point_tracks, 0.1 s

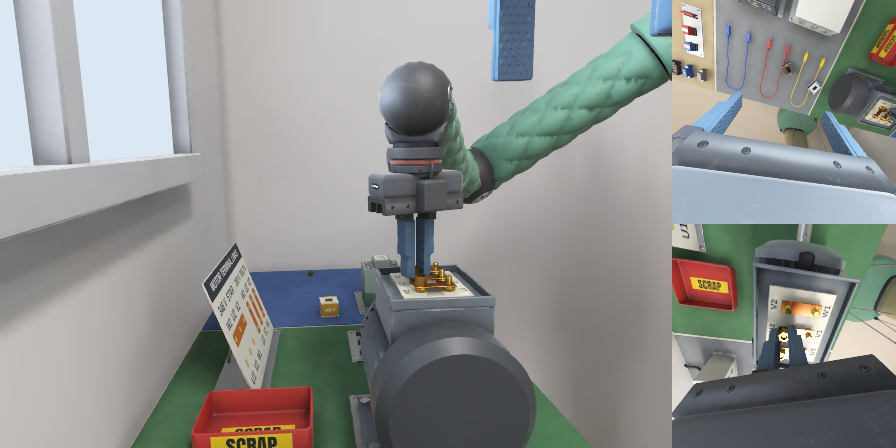R 102 55 632, 3 99 17, 92 -9 39, 12. L 102 -80 210, 3 99 17, -11 -16 98, 110. Base. Camera 389, -3 -99 -16
0: (414.7, 171.6, 0.612)
1: (403.6, 267.3, 0.626)
2: (425.1, 264.2, 0.638)
10: (592.2, -293.4, 0.190)
11: (507.4, 58.8, 0.274)
12: (704.5, -13.2, 0.147)
base: (0.000, 0.000, 0.000)

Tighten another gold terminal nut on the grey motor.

0: (416.4, 170.2, 0.611)
1: (398.8, 266.4, 0.624)
2: (432.4, 263.0, 0.637)
10: (593.8, -293.6, 0.191)
11: (508.3, 58.5, 0.274)
12: (706.3, -14.2, 0.147)
